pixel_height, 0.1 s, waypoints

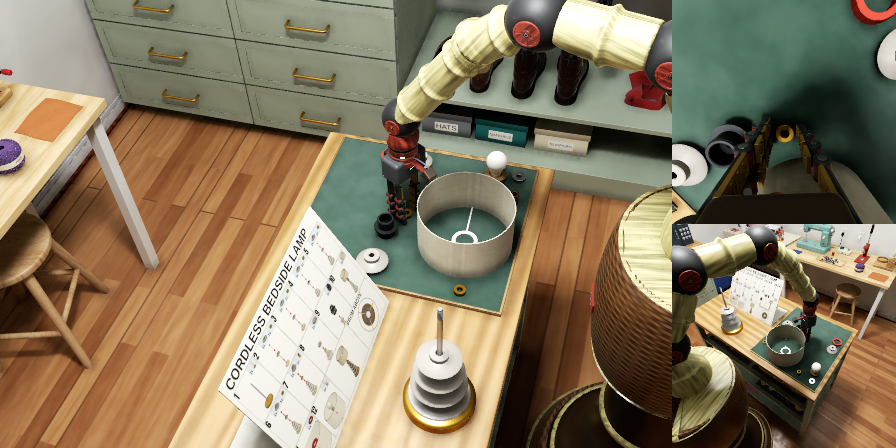R 36 1352 1234, 0 100 -1, 75 0 67, 35. Base. Camera 1383, -7 75 66, 100 9 0

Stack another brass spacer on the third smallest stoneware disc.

R405208031500500500485 B500500500
